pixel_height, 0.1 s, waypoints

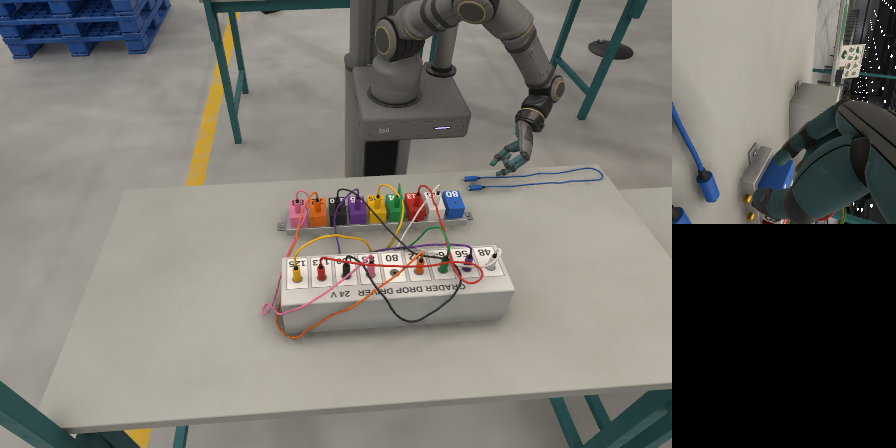R 385 674 838, -70 71 -9, 10 -2 -99, 14, tips 12 21 104, 13 58 106, 6 36 63. Base. Camera 748, -1 72 69, 100 1 0

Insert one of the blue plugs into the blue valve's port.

R496169060500499501501t500500500i500499500m500500500 B500500500
